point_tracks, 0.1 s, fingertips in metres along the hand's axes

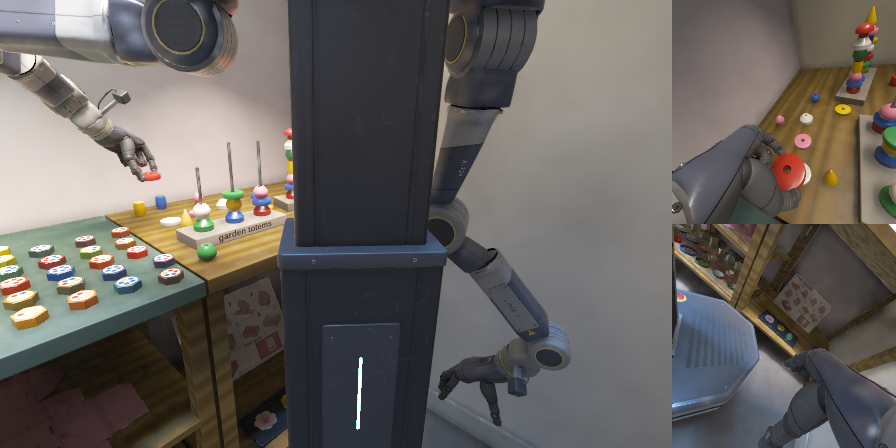R 292 401 771, -1 95 33, -80 -20 56, 96, tips 15 -12 123, 21 106 124, 4 106 125, -13 107 122, -28 104 102. L -491 -131 914, 36 88 31, 1 33 -94, 32, tips 15 -15 124, 15 -79 125, 6 -45 63, -10 -42 56, -22 -41 51. Base. Camera 1172, 1 -95 -32
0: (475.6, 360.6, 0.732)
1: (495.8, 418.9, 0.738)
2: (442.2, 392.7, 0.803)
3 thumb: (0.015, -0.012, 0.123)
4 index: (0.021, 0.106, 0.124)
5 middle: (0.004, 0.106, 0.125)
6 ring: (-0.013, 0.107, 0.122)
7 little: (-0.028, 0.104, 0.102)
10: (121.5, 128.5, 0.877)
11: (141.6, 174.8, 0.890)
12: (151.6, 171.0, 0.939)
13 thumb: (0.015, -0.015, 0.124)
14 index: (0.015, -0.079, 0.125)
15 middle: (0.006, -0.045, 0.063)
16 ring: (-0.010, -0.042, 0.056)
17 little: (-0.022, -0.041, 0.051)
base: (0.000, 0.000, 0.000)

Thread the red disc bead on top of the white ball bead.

0: (475.8, 360.8, 0.731)
1: (496.1, 419.1, 0.737)
2: (442.4, 392.9, 0.803)
10: (133.8, 115.3, 0.863)
11: (153.5, 162.3, 0.877)
12: (162.0, 160.1, 0.911)
13 thumb: (0.016, -0.032, 0.121)
14 index: (0.017, -0.060, 0.122)
15 middle: (0.007, -0.045, 0.063)
16 ring: (-0.010, -0.043, 0.056)
17 little: (-0.022, -0.042, 0.050)
